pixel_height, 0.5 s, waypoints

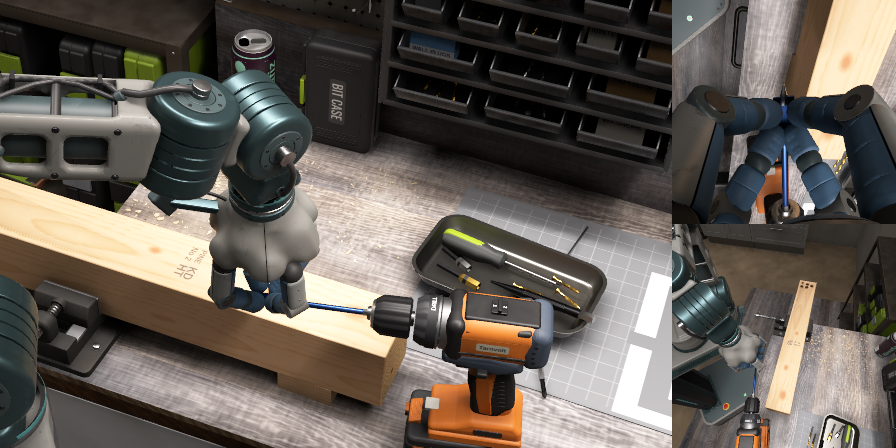R -41 834 801, 2 98 20, 81 -13 57, 8, tips 0 -15 156, 16 0 157, 0 12 158, -11 0 156. Camera 1062, 2 68 74, 100 -3 0

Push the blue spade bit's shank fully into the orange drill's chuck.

R267290229500500500554t500472501i526500501m500536499r464500501
